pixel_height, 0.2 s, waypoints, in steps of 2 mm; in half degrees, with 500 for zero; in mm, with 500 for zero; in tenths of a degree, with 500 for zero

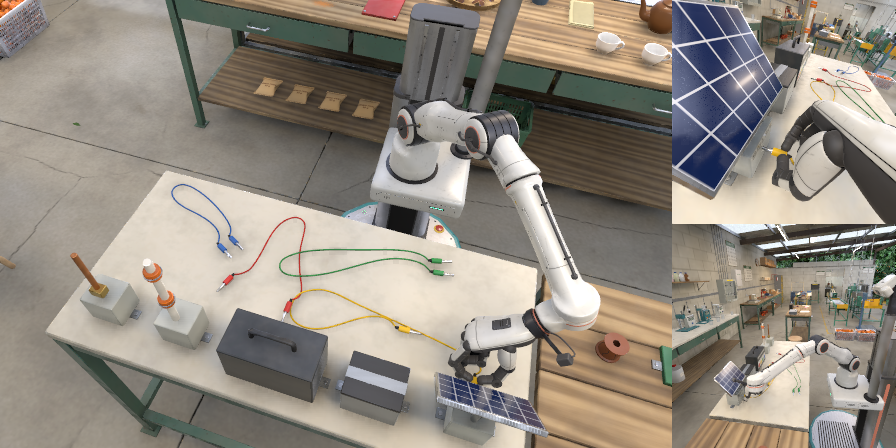R 343 1087 391, -12 91 -39, -95 0 30, 0, tips 25 51 154, 26 80 157, 9 64 90, -14 61 80, -31 59 72. Base. Camera 1985, 2 79 61, 100 -3 0

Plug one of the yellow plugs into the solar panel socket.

R472382449500501500500t501512495i502489495m500500499r500500499l501500500
